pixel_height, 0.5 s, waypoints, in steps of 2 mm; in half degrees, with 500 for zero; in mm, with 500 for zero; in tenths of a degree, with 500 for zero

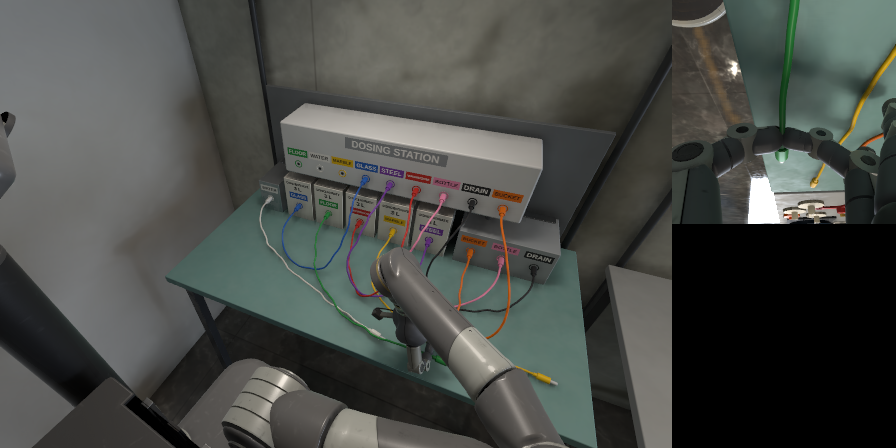R 207 784 429, 35 93 -14, 46 -5 88, 0, tips 0 -13 157, 30 104 172, 0 7 160, -30 95 176. Base. Camera 1648, -1 65 76, 100 2 0

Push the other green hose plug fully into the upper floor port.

R427347445500500500501t500509495i500498501m500484490r500499501 B500500499
